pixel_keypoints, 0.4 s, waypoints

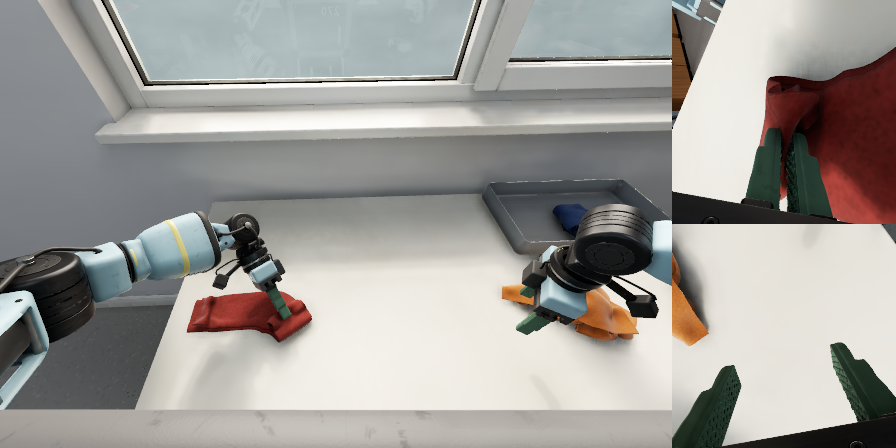R 357 159 500, 0 67 74, -49 65 -58, 70. L -118 200 607, 47 88 7, -40 14 90, 7. Base. Head 0 48. Camera 1380, 0 -67 -74

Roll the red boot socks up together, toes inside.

R729575500690597500686657500 L419554508444622498446624508 B500500500 E500500
